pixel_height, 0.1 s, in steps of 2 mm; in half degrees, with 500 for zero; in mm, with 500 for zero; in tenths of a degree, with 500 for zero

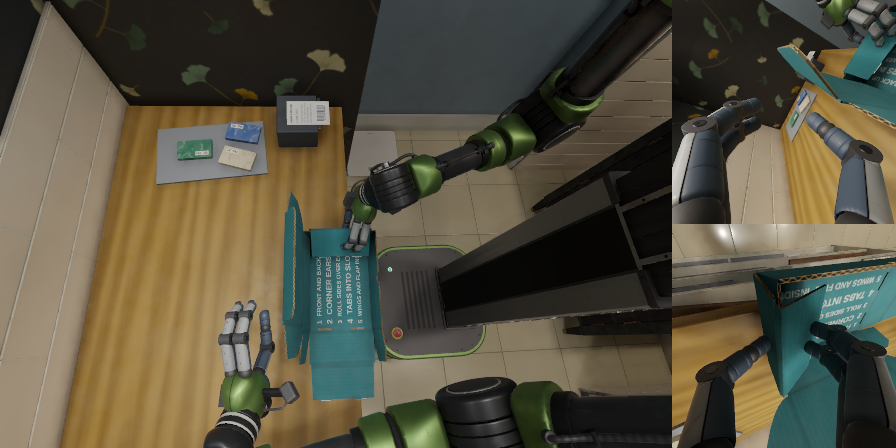R 80 757 242, -24 89 -38, 11 -36 -93, 38, tips 0 -22 145, 12 36 148, -12 30 148. L -95 570 39, 0 12 99, 34 94 -11, 50, tips 0 34 146, 12 -33 147, -12 -33 146. Base. Camera 1675, 6 94 33, 100 -7 0

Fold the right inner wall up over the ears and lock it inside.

R347234457500500500486t500509498i500488498m500492499 L266293545499505500499t500500500i500500500m500500500 B500500500
